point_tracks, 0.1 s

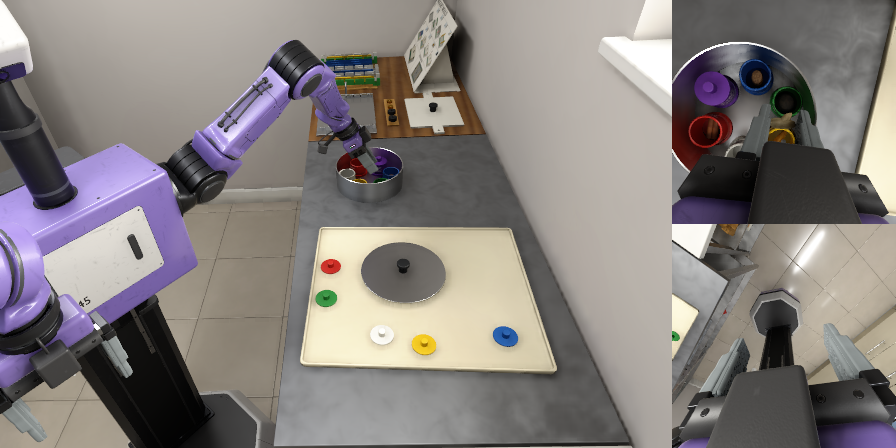R -300 199 549, 6 76 64, -67 50 -54, 94. L 105 -174 1373, 55 64 53, 0 64 -77, 33. Base. Camera 857, -6 -76 -64
0: (30.2, 329.7, 0.472)
1: (123.3, 360.7, 0.580)
2: (28.8, 429.1, 0.518)
10: (348.8, 133.2, 1.309)
11: (371.3, 168.6, 1.353)
12: (370.2, 158.7, 1.393)
base: (0.000, 0.000, 0.000)

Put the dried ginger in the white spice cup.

0: (30.0, 329.7, 0.471)
1: (123.2, 360.7, 0.579)
2: (28.6, 429.1, 0.518)
10: (332.4, 127.1, 1.338)
11: (353.9, 162.4, 1.383)
12: (353.6, 153.4, 1.422)
